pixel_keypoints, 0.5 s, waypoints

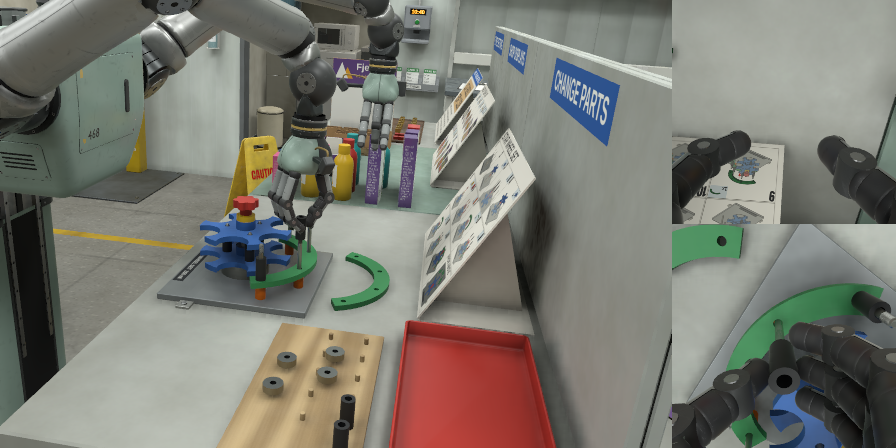R -61 -8 1066, -10 95 31, -87 7 -49, 14, tips 0 -17 145, 23 12 146, 0 14 147, -23 13 146. L 90 -185 1366, -6 94 33, 16 -31 94, 41, tips 0 30 145, 23 -102 129, 0 -28 146, -23 -100 131. Base. Camera 495, 6 -94 -34

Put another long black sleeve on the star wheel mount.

R469399504469499501459500507t500503499i500499500m500495499r500499500 L544292500541370502538378498t500500500i500501500m500500500r500497497
